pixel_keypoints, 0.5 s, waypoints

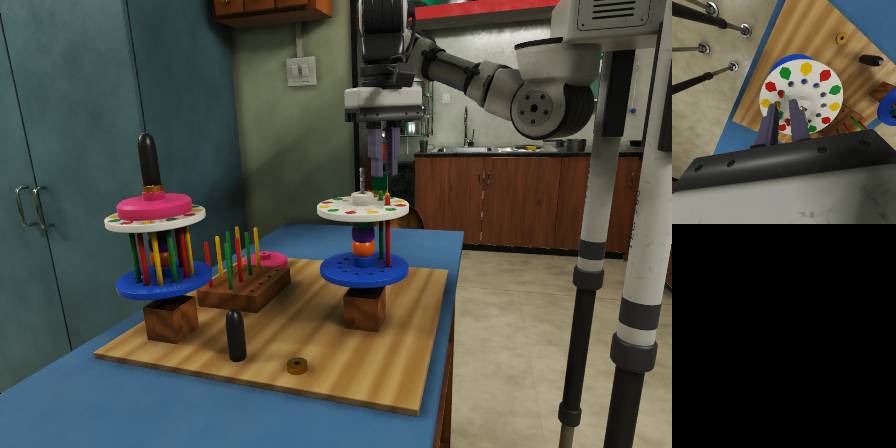R 76 -87 679, 4 97 25, -90 14 -42, 16. Base. Camera 1172, -4 -97 -25

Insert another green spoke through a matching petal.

R499275558513387553489389557
